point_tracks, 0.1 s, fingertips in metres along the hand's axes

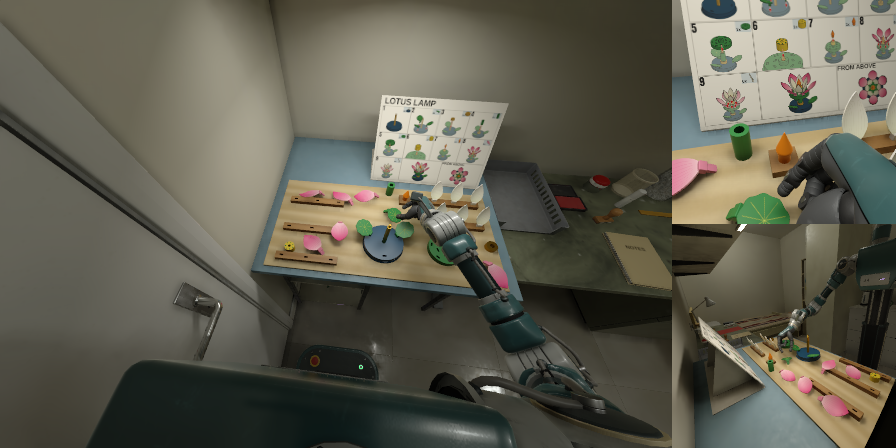R 227 -42 762, -47 15 87, 58 -69 43, 18, tips 15 24 125, 15 70 126, 6 44 74, -10 40 66, -22 39 59. Base. Head 7 58. Camera 685, 0 -53 -85
0: (431.6, 202.5, 0.657)
1: (399.2, 214.2, 0.754)
2: (404.2, 206.9, 0.770)
3 thumb: (0.015, 0.024, 0.125)
4 index: (0.015, 0.070, 0.126)
5 middle: (0.006, 0.044, 0.074)
6 ring: (-0.010, 0.040, 0.066)
7 little: (-0.022, 0.039, 0.059)
base: (0.000, 0.000, 0.000)
head: (0.114, 1.008)

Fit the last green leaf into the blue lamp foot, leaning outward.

0: (428.6, 201.8, 0.664)
1: (396.7, 213.7, 0.759)
2: (401.5, 206.4, 0.775)
5 middle: (0.006, 0.043, 0.074)
7 little: (-0.021, 0.039, 0.059)
